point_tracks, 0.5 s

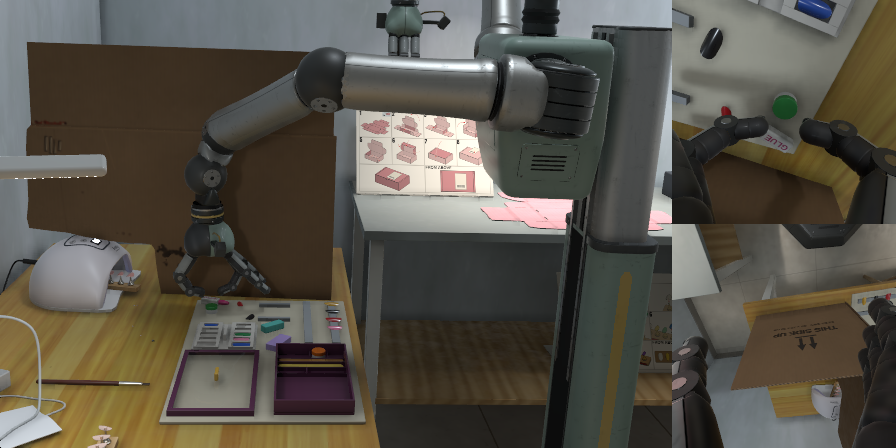R 139 -313 1651, -3 96 26, -2 26 -96, 126, tips 0 -75 145, 23 74 147, 0 74 147, -23 74 147. L -235 135 1462, 0 96 27, -95 9 -30, 23, tips 0 21 128, 23 -100 131, 0 -19 131, -23 -103 129. Base. Camera 565, 3 -96 -27
0: (403.1, 18.2, 1.619)
1: (398.1, 73.8, 1.722)
2: (402.2, 79.3, 1.581)
3: (0.000, -0.075, 0.145)
4: (0.023, 0.074, 0.147)
5: (0.000, 0.074, 0.147)
6: (-0.023, 0.074, 0.147)
10: (207.6, 233.6, 1.430)
11: (199.1, 295.8, 1.456)
12: (221.7, 293.2, 1.469)
13: (0.000, 0.021, 0.128)
14: (0.023, -0.100, 0.131)
15: (0.000, -0.019, 0.131)
16: (-0.023, -0.103, 0.129)
base: (0.000, 0.000, 0.000)

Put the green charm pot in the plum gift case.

0: (403.1, 18.2, 1.619)
1: (398.1, 73.7, 1.721)
2: (402.1, 79.3, 1.581)
10: (208.4, 236.4, 1.429)
11: (199.8, 298.5, 1.456)
12: (222.6, 295.8, 1.469)
13: (0.000, 0.021, 0.129)
14: (0.023, -0.104, 0.128)
15: (0.000, -0.020, 0.130)
